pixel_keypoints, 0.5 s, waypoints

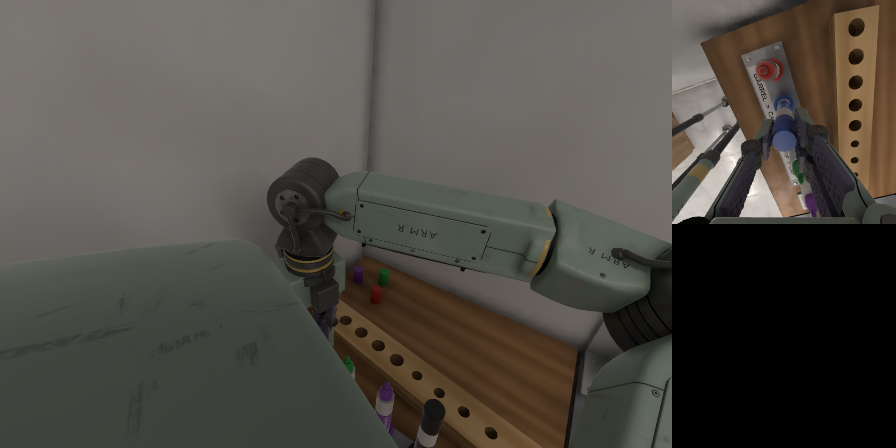R -35 174 499, 0 85 53, 82 -30 48, 23. Base. Camera 1363, 0 -85 -52

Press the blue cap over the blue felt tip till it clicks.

R473578501460679493492653509 B500500500
